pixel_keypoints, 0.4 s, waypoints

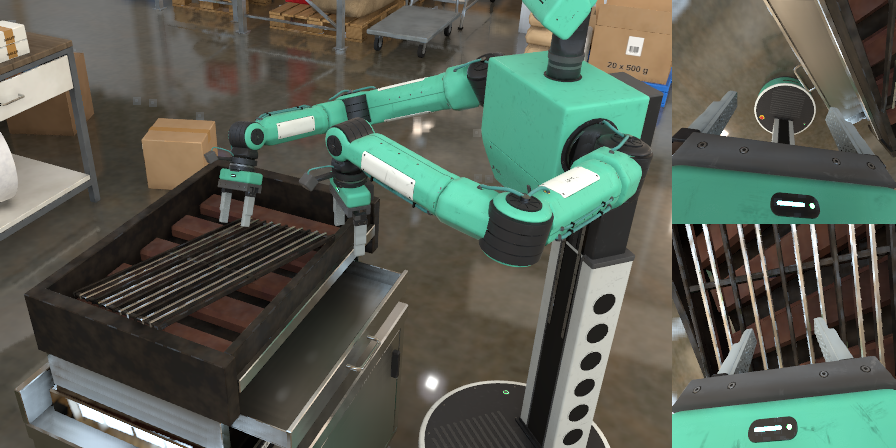R -250 -11 1851, -15 99 3, -73 -13 67, 72. L 26 20 1510, 0 85 52, -32 -50 81, 110. Camera 2017, 1 -85 -52

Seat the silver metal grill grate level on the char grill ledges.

R389461490394538489370530490 L513435500502490500523539500
